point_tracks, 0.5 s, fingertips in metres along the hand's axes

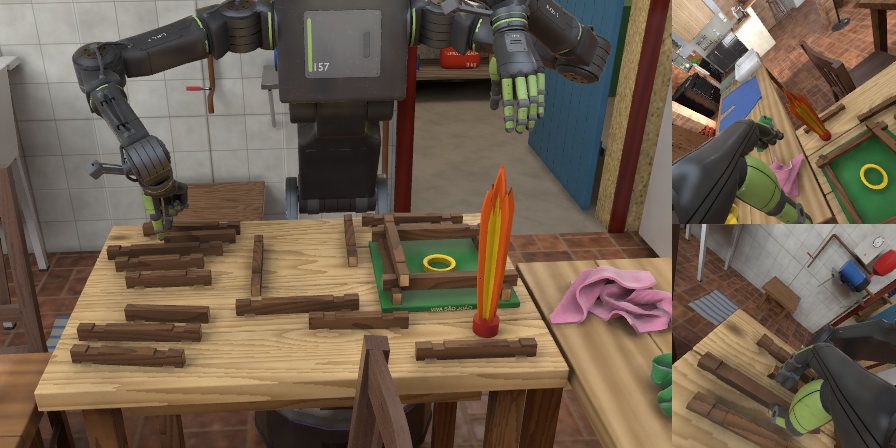R -348 10 1439, 1 89 46, -5 -46 89, 26, tips 15 26 124, 24 68 125, 7 68 125, -10 40 66, -21 39 60. L 291 -191 1247, 1 89 46, -7 -46 89, 96, tips 15 12 123, 21 -106 124, 4 -106 125, -13 -107 122, -28 -104 102. Base. Camera 733, -1 -89 -46
0: (153.9, 172.8, 1.384)
1: (159.8, 233.3, 1.418)
2: (163.5, 222.5, 1.460)
3 thumb: (0.015, 0.026, 0.124)
4 index: (0.024, 0.068, 0.125)
5 middle: (0.007, 0.068, 0.125)
6 ring: (-0.010, 0.040, 0.066)
7 little: (-0.021, 0.039, 0.060)
10: (509.5, 44.1, 1.191)
11: (493.8, 102.9, 1.298)
12: (512.3, 124.5, 1.195)
13 thumb: (0.015, 0.012, 0.123)
14 index: (0.021, -0.106, 0.124)
15 middle: (0.004, -0.106, 0.125)
16 ring: (-0.013, -0.107, 0.122)
17 little: (-0.028, -0.104, 0.102)
base: (0.000, 0.000, 0.000)

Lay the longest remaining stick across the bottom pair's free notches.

0: (155.9, 189.6, 1.402)
1: (162.0, 247.7, 1.441)
2: (165.0, 238.8, 1.474)
3 thumb: (0.015, 0.033, 0.124)
4 index: (0.024, 0.061, 0.125)
5 middle: (0.007, 0.063, 0.125)
10: (509.5, 44.0, 1.191)
11: (493.7, 102.8, 1.298)
12: (512.2, 124.5, 1.195)
